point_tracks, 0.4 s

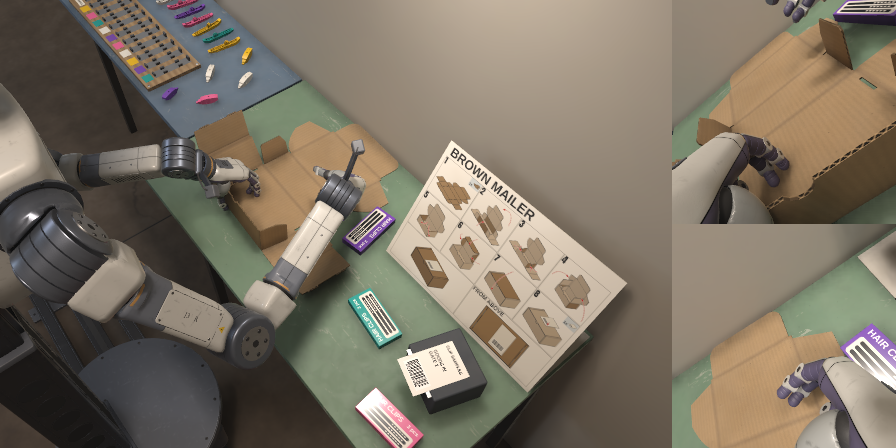R -9 -113 1365, -52 -35 78, 78 20 60, 63, tips 15 8 124, 24 86 125, 7 86 126, -10 40 66, -21 39 59. L -233 -60 1440, 1 60 80, -81 47 -35, 60, tips 15 -11 124, 24 -92 125, 6 -81 124, -10 -41 62, -21 -40 56. Base. Camera 1927, 0 -59 -81
0: (360.1, 189.6, 1.271)
1: (316.4, 168.7, 1.340)
2: (345.1, 177.8, 1.390)
3: (0.015, 0.008, 0.124)
4: (0.024, 0.086, 0.125)
5: (0.007, 0.086, 0.126)
6: (-0.010, 0.040, 0.066)
7: (-0.021, 0.039, 0.059)
10: (230.1, 163.9, 1.344)
11: (222.8, 205.8, 1.426)
12: (252.0, 190.4, 1.454)
13: (0.015, -0.011, 0.124)
14: (0.024, -0.092, 0.125)
15: (0.006, -0.081, 0.124)
16: (-0.010, -0.041, 0.062)
17: (-0.021, -0.040, 0.056)
base: (0.000, 0.000, 0.000)

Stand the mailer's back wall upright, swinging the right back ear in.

0: (356.3, 203.0, 1.307)
1: (314.5, 180.6, 1.375)
2: (342.6, 189.9, 1.426)
3: (0.014, 0.007, 0.124)
5: (0.007, 0.087, 0.126)
6: (-0.010, 0.040, 0.065)
10: (233.2, 169.8, 1.364)
11: (225.2, 209.7, 1.445)
12: (248.9, 198.2, 1.471)
13: (0.016, -0.017, 0.124)
14: (0.024, -0.085, 0.126)
15: (0.006, -0.080, 0.125)
16: (-0.010, -0.042, 0.059)
17: (-0.021, -0.040, 0.054)
